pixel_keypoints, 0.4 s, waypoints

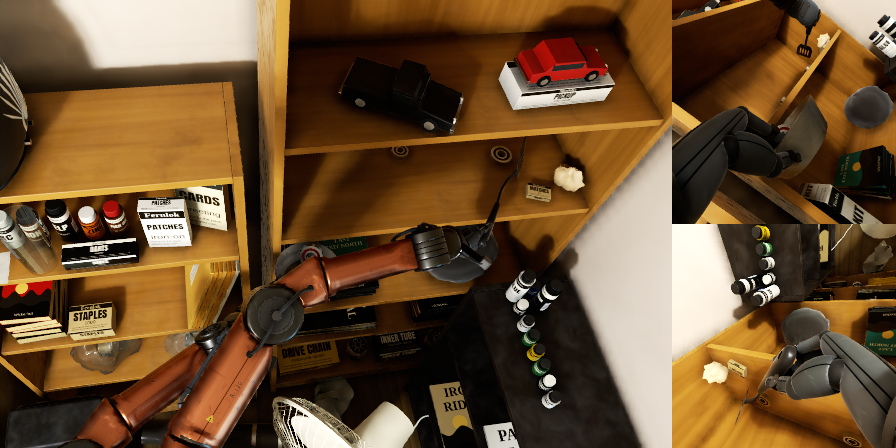R 307 9 1220, 75 -54 39, -5 54 84, 3, tips 13 32 105, 20 63 109, 4 32 88, -9 36 47. L -92 151 1249, 27 4 96, -57 81 12, 0, tips 13 -33 104, 17 -43 106, 4 -42 105, -10 -46 101. Camera 2214, 10 -52 -85

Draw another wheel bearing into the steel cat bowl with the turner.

R608551504648499504646506500t503520492i498481497m500500500r500500501 L434613499452613500459598499t503469482i499520490m500508495r500503499
